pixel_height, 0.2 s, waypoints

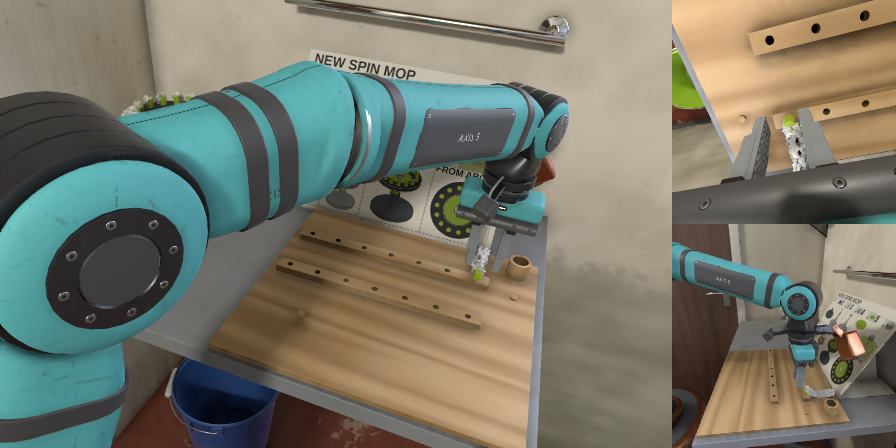R 258 466 615, 0 100 0, -94 0 35, 30. Camera 545, 4 56 83, 100 -7 0

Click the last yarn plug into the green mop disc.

R481266064
